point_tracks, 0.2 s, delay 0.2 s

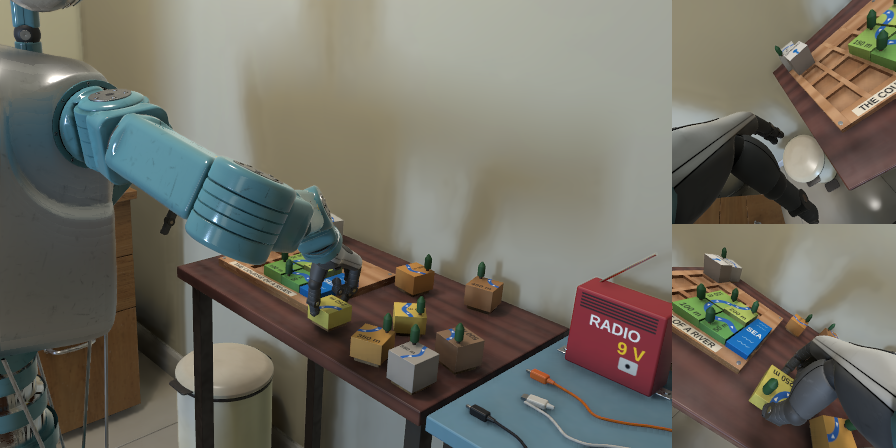R -9 131 1169, -16 88 45, 75 -19 63, 30, tips 15 15 124, 15 77 125, 6 43 70. L -303 7 1452, -16 97 20, -62 6 -78, 96, tips 15 12 123, 21 -106 124, 4 -106 125. Base. Camera 559, 5 -94 -33
0: (341.7, 239.3, 1.115)
1: (318.1, 305.9, 1.153)
2: (340.8, 298.1, 1.185)
3: (0.015, 0.015, 0.124)
4: (0.015, 0.077, 0.125)
5: (0.006, 0.043, 0.070)
10: (194.5, 169.0, 1.428)
11: (164.8, 228.1, 1.407)
12: (209.2, 224.5, 1.497)
13: (0.015, 0.012, 0.123)
14: (0.021, -0.106, 0.124)
15: (0.004, -0.106, 0.125)
base: (0.000, 0.000, 0.000)

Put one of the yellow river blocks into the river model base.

0: (346.7, 178.0, 1.149)
1: (329.9, 241.6, 1.203)
2: (349.4, 240.7, 1.211)
3: (0.016, 0.033, 0.121)
4: (0.016, 0.060, 0.123)
5: (0.006, 0.043, 0.066)
10: (194.5, 168.9, 1.428)
11: (164.8, 228.0, 1.407)
12: (209.2, 224.4, 1.498)
